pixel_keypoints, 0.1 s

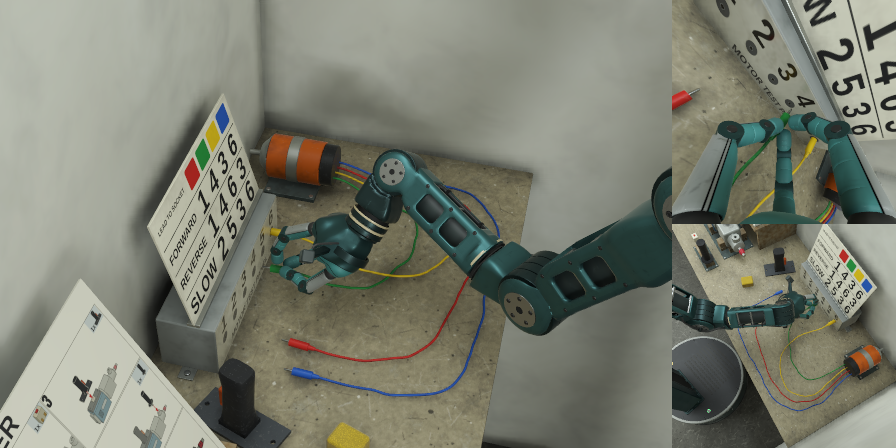R -75 62 1637, -73 30 62, -2 -91 41, 7, tips 0 -10 149, 13 8 151, -9 5 151. Camera 2063, 1 -73 -69

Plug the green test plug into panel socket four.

R506537507449590505449549509t500526482i500500500m536479464
